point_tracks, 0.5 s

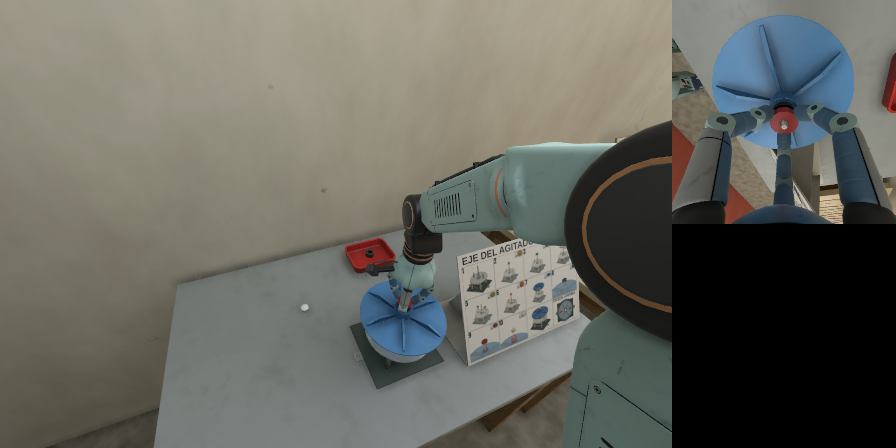R 164 180 622, 0 79 62, 41 -57 72, 27, tips 0 -22 146, 19 10 146, -18 11 146. Base. Camera 721, 0 -79 -61
0: (413.7, 263.9, 0.548)
1: (402.2, 306.9, 0.605)
2: (406.5, 291.6, 0.639)
3: (0.000, -0.022, 0.146)
4: (0.019, 0.010, 0.146)
5: (-0.018, 0.011, 0.146)
base: (0.000, 0.000, 0.000)

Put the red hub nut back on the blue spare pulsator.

0: (412.9, 263.9, 0.549)
1: (397.1, 299.0, 0.623)
2: (410.4, 298.6, 0.624)
3: (0.000, -0.010, 0.141)
4: (0.002, 0.004, 0.139)
5: (-0.001, 0.000, 0.138)
